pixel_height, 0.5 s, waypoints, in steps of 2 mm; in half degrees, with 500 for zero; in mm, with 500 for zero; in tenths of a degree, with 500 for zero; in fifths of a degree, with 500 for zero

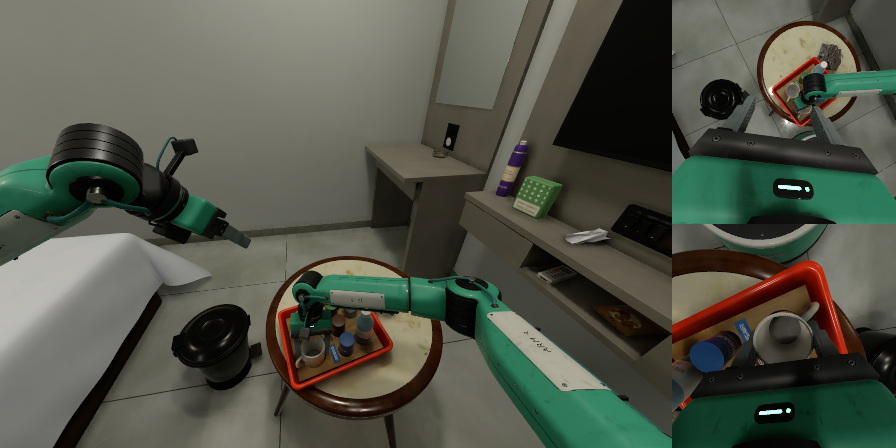R -66 654 358, 2 96 -27, -99 -2 -14, 70. L -213 248 359, 25 82 52, 90 0 -43, 82. Base. Head 0 32. Camera 1184, 0 53 85, 100 0 0

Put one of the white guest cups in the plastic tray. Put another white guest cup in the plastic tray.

R313349264500500500490 L225234468 B500500500
